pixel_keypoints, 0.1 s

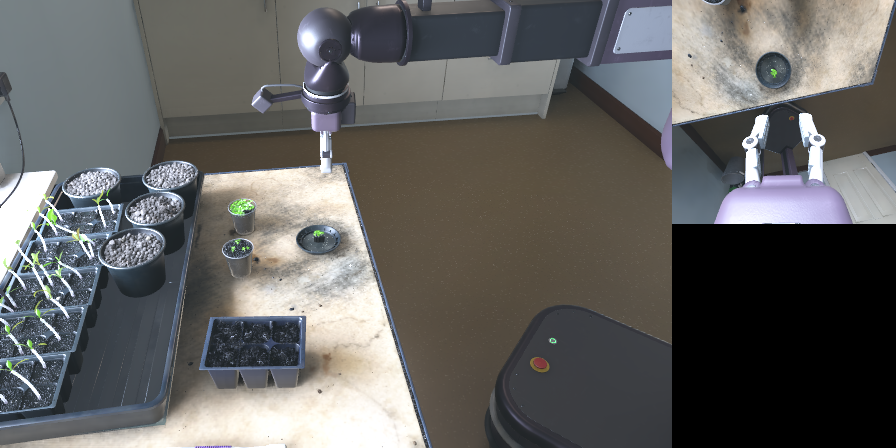R -15 -104 849, -1 70 71, -3 -71 70, 34. Camera 1407, 0 -79 -61

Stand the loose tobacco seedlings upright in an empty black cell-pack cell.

R489324522
